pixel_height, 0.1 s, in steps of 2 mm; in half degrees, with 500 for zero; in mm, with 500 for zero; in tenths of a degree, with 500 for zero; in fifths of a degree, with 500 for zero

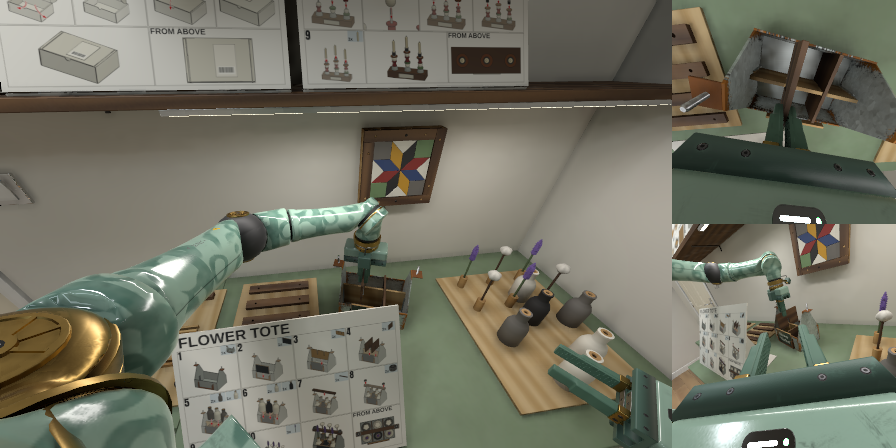R 378 414 197, -68 0 74, 74 2 68, 40. L 79 511 480, 0 100 -1, 98 0 -20, 5. Base. Head 35 34. Camera 1460, 0 56 83, 100 0 0

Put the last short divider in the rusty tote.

L362281465500500500495 B500500500 E499500
